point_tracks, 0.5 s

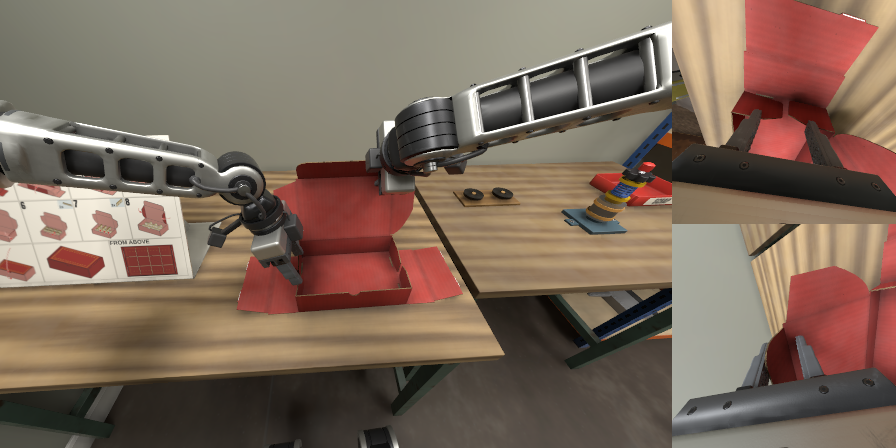R 91 -108 463, -5 -3 100, 5 100 3, 34. L -80 81 453, 26 70 67, -8 -67 74, 62. Base. Head -6 42. Camera 427, 0 -74 -67
0: (398.5, 154.8, 0.344)
1: (378.5, 157.8, 0.463)
2: (379.7, 184.1, 0.464)
10: (267.8, 221.4, 0.373)
11: (296.2, 247.9, 0.483)
12: (294.2, 280.4, 0.423)
base: (0.000, 0.000, 0.000)
head: (-0.113, 0.732)

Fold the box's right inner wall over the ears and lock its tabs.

0: (444.4, 64.9, 0.260)
1: (403.7, 135.4, 0.377)
2: (417.1, 158.5, 0.352)
10: (268.3, 224.6, 0.379)
11: (295.8, 250.6, 0.488)
12: (293.7, 283.3, 0.427)
head: (-0.112, 0.731)
